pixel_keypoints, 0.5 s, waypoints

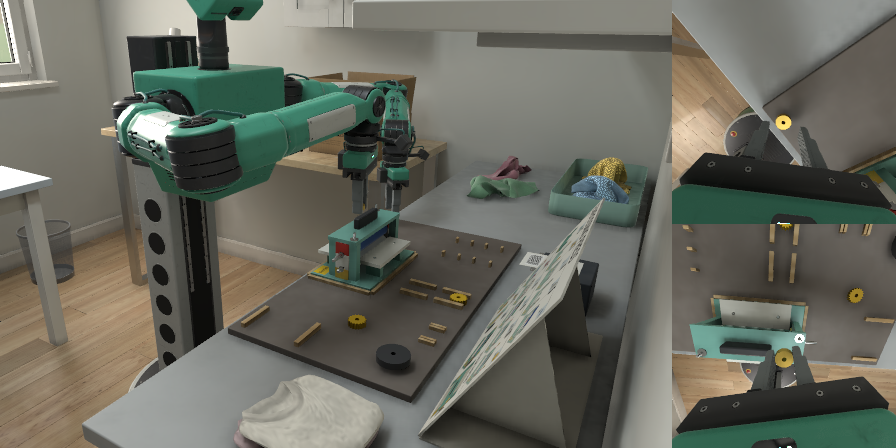R 50 -39 1120, -1 93 36, -28 35 -90, 25. L 157 -47 1494, -1 94 35, 24 35 -91, 42. Base. Camera 546, 1 -93 -36

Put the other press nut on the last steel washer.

R520416487519498478517503497 L556418504558486503551474503
